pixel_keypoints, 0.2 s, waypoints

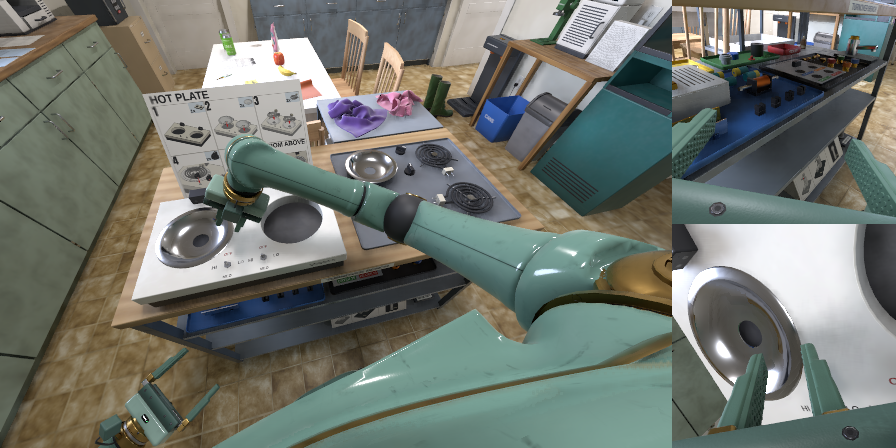R -248 -1 525, -52 50 70, 86 34 39, 30. L -335 356 546, 59 -55 59, 78 58 -24, 110. Base. Head -24 53. Camera 1335, 0 -60 -80

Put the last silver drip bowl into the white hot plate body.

R413441466389476483410492478 L308797500 B500500500
